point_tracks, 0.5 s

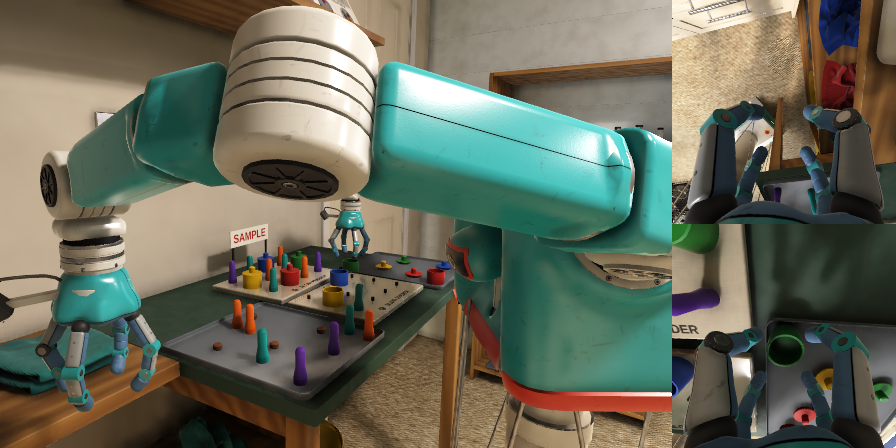R 40 85 1329, -2 99 16, 95 -4 31, 63, tips 0 -39 123, 39 0 123, 0 38 123, -39 0 123. L -255 170 487, -2 99 16, -100 -1 -6, 60, tips 0 37 123, 37 0 123, 0 -37 123, -37 0 123. Base. Camera 363, 1 -99 -16
0: (349.3, 211.7, 1.310)
1: (335.1, 252.4, 1.317)
2: (361.5, 250.9, 1.342)
3: (0.000, -0.039, 0.123)
4: (0.039, 0.000, 0.123)
5: (0.000, 0.038, 0.123)
6: (-0.039, 0.000, 0.123)
10: (93.6, 272.7, 0.468)
11: (63.5, 379.9, 0.485)
12: (138.8, 379.0, 0.490)
13: (0.000, 0.037, 0.123)
14: (0.037, 0.000, 0.123)
15: (0.000, -0.037, 0.123)
16: (-0.037, 0.000, 0.123)
base: (0.000, 0.000, 0.000)

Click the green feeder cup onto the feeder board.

0: (350.6, 220.5, 1.314)
1: (337.1, 261.1, 1.321)
2: (362.1, 259.5, 1.346)
3: (0.000, -0.035, 0.123)
4: (0.034, 0.000, 0.123)
5: (0.000, 0.034, 0.123)
6: (-0.035, 0.000, 0.123)
10: (93.5, 272.8, 0.468)
11: (63.4, 380.0, 0.485)
12: (138.8, 379.1, 0.490)
